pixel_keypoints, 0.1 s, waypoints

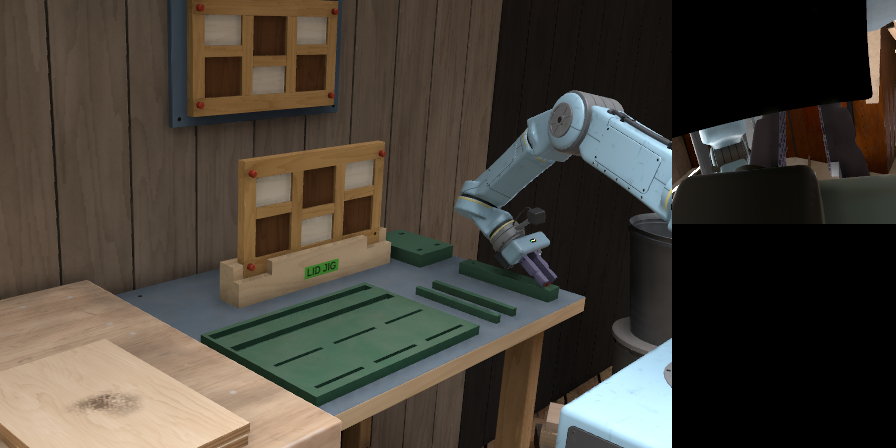R 388 102 1475, 55 74 -39, 71 -16 69, 20. Base. Camera 511, 5 -96 -28

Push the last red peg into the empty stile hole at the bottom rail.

R664507499701581504706578495 B500501500
